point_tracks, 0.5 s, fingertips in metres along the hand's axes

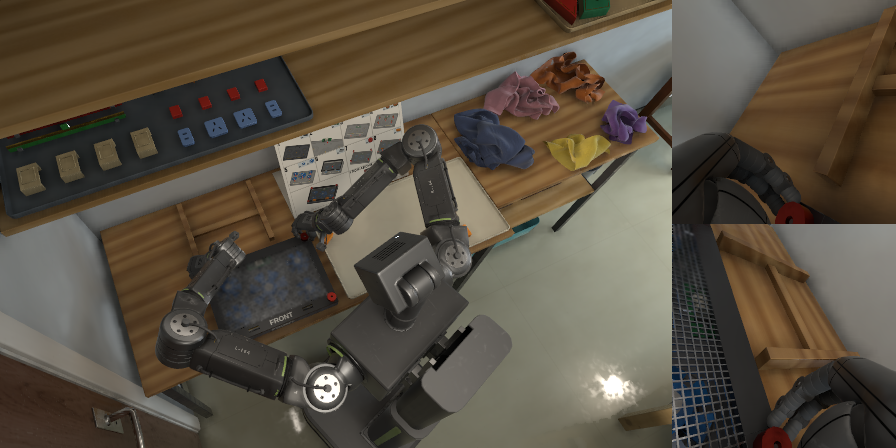R -96 37 1464, -4 47 88, -89 -41 18, 23, tips 13 21 104, 20 56 105, 5 56 105, -8 34 55, -18 32 50. L -378 139 1396, -4 47 88, 99 12 -2, 23, tips 13 -21 104, 20 -56 105, 5 -57 105, -8 -34 55, -18 -32 50. Base. Camera 1362, 4 -47 -88
0: (302.6, 216.1, 1.358)
1: (309.8, 238.1, 1.460)
2: (297.3, 232.1, 1.468)
3 thumb: (0.013, 0.021, 0.104)
4 index: (0.020, 0.056, 0.105)
5 middle: (0.005, 0.056, 0.105)
6 ring: (-0.008, 0.034, 0.055)
7 little: (-0.018, 0.032, 0.050)
10: (195.6, 253.6, 1.290)
11: (211.8, 271.7, 1.395)
12: (197.2, 269.9, 1.396)
13 thumb: (0.013, -0.021, 0.104)
14 index: (0.020, -0.056, 0.105)
15 middle: (0.005, -0.057, 0.105)
16 ring: (-0.008, -0.034, 0.055)
17 little: (-0.018, -0.032, 0.050)
base: (0.000, 0.000, 0.000)

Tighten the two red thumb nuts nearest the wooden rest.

0: (302.1, 216.4, 1.357)
1: (305.5, 237.7, 1.460)
2: (300.8, 232.9, 1.467)
3 thumb: (0.016, 0.052, 0.091)
4 index: (0.018, 0.039, 0.099)
5 middle: (0.004, 0.040, 0.098)
6 ring: (-0.008, 0.034, 0.053)
7 little: (-0.017, 0.032, 0.048)
10: (195.2, 254.0, 1.290)
11: (205.4, 274.7, 1.391)
12: (203.3, 268.0, 1.400)
13 thumb: (0.016, -0.055, 0.089)
14 index: (0.018, -0.038, 0.098)
15 middle: (0.004, -0.041, 0.098)
16 ring: (-0.008, -0.034, 0.052)
17 little: (-0.018, -0.032, 0.048)
